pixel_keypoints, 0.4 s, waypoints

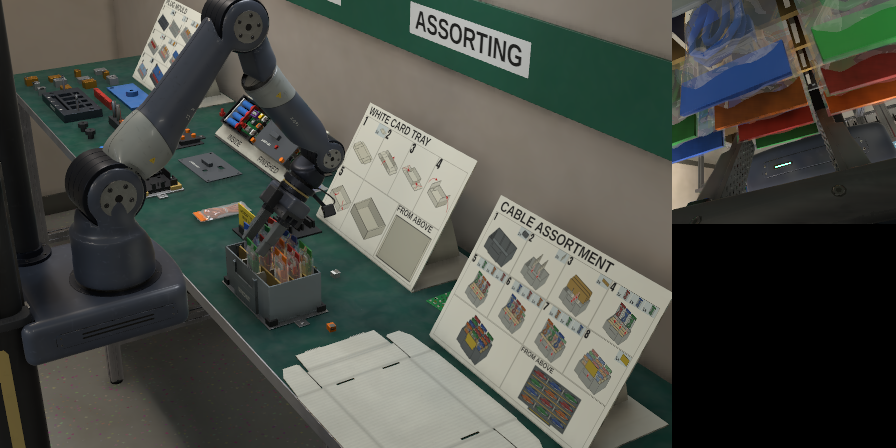R -159 37 1897, -60 80 5, 45 39 -80, 58. Base. Camera 1000, 0 -90 -44

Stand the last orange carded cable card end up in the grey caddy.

R454439495411500495426524495 B500500500
